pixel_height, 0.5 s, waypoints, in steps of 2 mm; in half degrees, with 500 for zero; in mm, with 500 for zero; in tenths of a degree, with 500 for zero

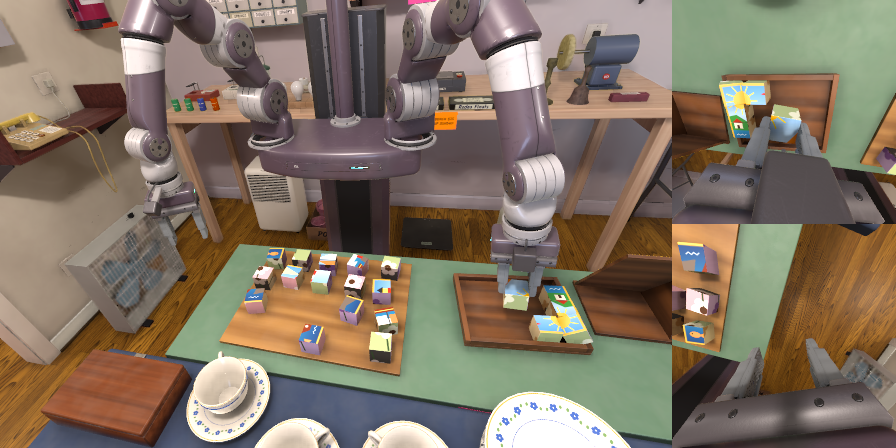R -386 456 617, 0 100 0, -96 0 -27, 60. L 288 485 429, 11 99 -2, -93 11 35, 38. Base. Camera 1357, -5 59 80, 100 9 0

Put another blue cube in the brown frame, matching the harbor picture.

R187234451500499500500 L542285430494476489462 B500500500
